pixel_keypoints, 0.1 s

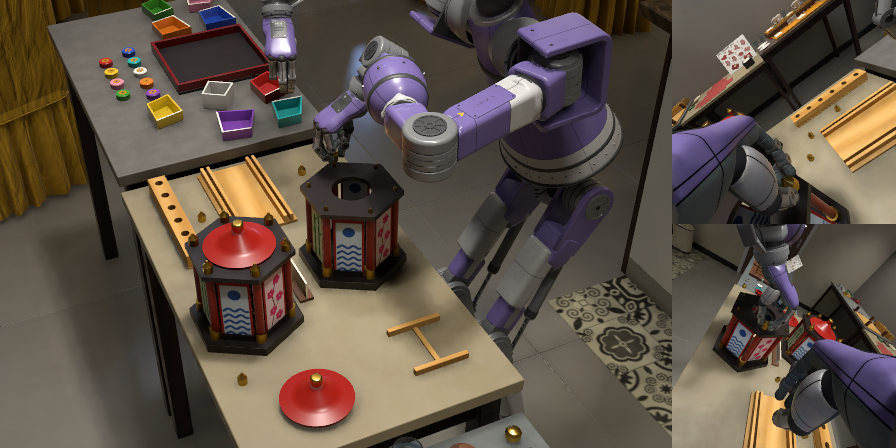R -102 -299 2094, 2 79 61, 6 61 -79, 9, tips 13 37 124, 21 62 126, 4 59 126, -10 40 66. L -4 -142 1972, 2 79 61, 92 -26 31, 11, tips 16 -32 125, 24 -59 125, 7 -57 125, -10 -43 56. Base. Camera 1270, -2 -79 -61

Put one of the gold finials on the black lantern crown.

R449213500451286499452294501t500499500i500500500m500500499r500500500 L496321501502396501492400502t500492498i499504499m500505498r500500501 B500500500
